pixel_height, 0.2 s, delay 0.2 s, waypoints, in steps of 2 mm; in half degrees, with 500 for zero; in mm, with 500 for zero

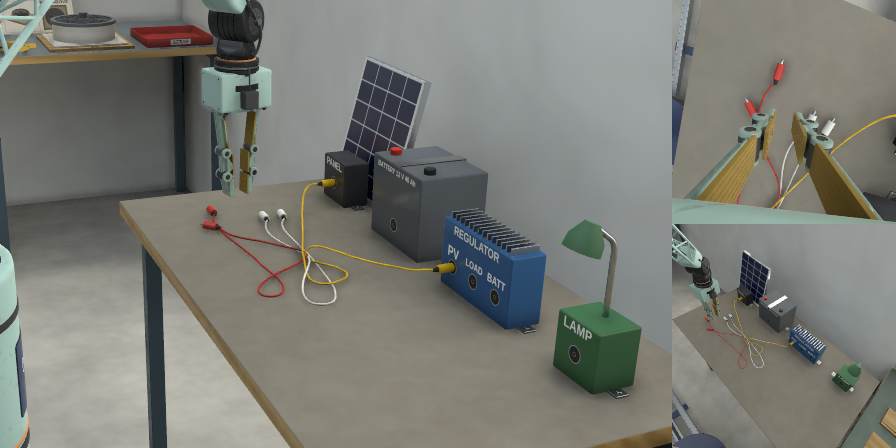R -185 662 2002, 0 100 0, 81 0 58, 28. Camera 1552, 1 35 94, 100 -3 0

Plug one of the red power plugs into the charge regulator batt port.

R221189440499464500500
